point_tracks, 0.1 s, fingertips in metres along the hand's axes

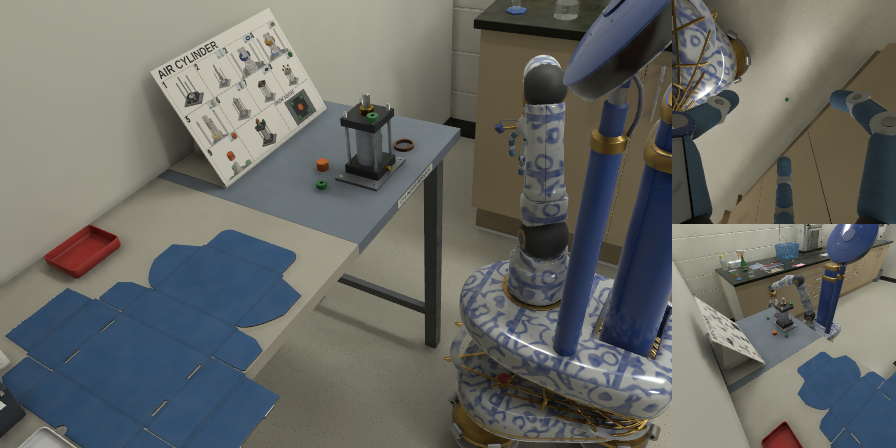R 556 -185 1730, 9 79 61, 49 -57 66, 100, tips 0 -58 147, 50 29 146, -50 29 147. Base. Camera 1580, -10 -78 -61
0: (530.8, 122.7, 1.657)
1: (520.6, 170.0, 1.691)
2: (531.9, 149.3, 1.770)
3 thumb: (0.000, -0.058, 0.147)
4 index: (0.050, 0.029, 0.146)
5 middle: (-0.050, 0.029, 0.147)
base: (0.000, 0.000, 0.000)

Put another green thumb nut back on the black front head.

0: (533.4, 127.4, 1.666)
1: (524.5, 173.3, 1.703)
2: (533.0, 154.4, 1.776)
3 thumb: (0.000, -0.049, 0.147)
4 index: (0.043, 0.025, 0.146)
5 middle: (-0.044, 0.025, 0.147)
